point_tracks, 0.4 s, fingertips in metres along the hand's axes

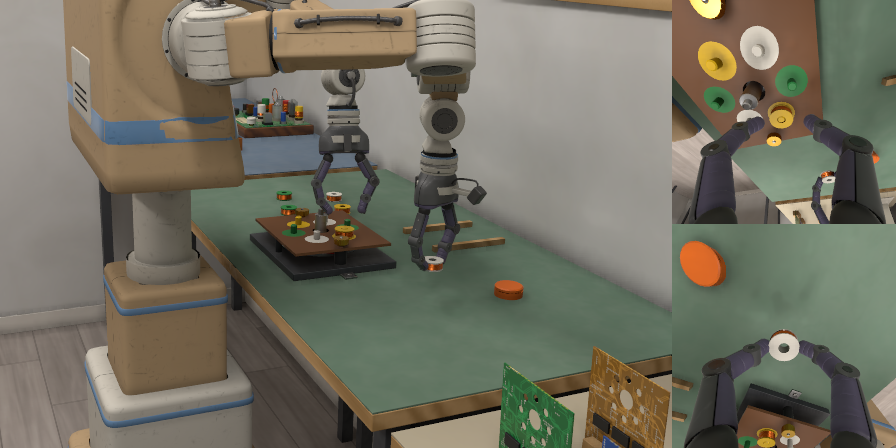R 158 57 1443, -3 95 30, -68 20 -70, 29, tips 0 -23 145, 0 23 146. L 17 -33 1616, 2 99 11, 98 -4 19, 46, tips 0 32 146, 0 -31 146. Base. Camera 543, 3 -96 -30
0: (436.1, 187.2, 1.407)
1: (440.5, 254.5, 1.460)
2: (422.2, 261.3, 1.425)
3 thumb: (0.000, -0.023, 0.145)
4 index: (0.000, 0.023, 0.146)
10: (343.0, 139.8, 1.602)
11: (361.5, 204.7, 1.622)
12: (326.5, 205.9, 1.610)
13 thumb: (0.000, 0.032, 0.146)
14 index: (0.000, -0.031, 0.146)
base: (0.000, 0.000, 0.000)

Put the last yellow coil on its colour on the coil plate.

0: (387.3, 168.1, 1.459)
1: (389.3, 234.4, 1.508)
2: (377.4, 239.0, 1.482)
3 thumb: (0.000, -0.009, 0.141)
4 index: (0.000, 0.004, 0.139)
10: (344.9, 132.5, 1.662)
11: (361.4, 195.9, 1.678)
12: (326.6, 195.1, 1.684)
